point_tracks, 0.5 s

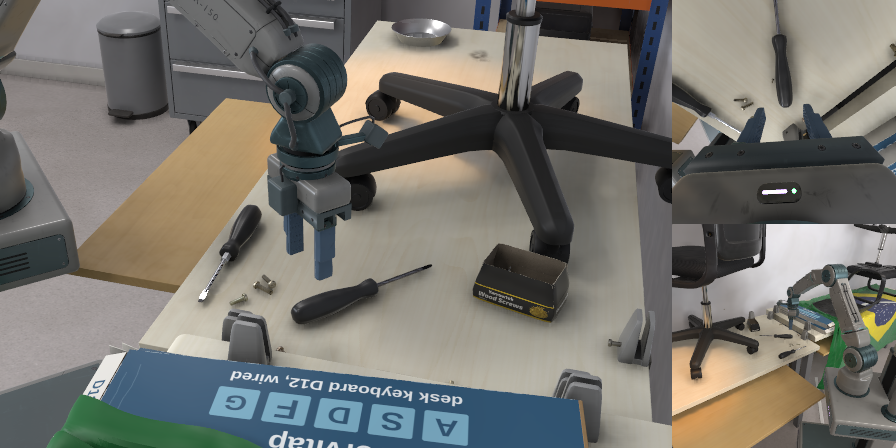R -33 39 1019, -1 85 53, 55 44 -71, 54. Camera 1411, 1 -85 -52
0: (306.9, 167.3, 0.956)
1: (292.0, 240.9, 1.045)
2: (324.7, 269.6, 0.993)

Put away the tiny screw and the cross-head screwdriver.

0: (317.3, 178.1, 0.971)
1: (302.3, 249.9, 1.060)
2: (335.2, 278.4, 1.008)
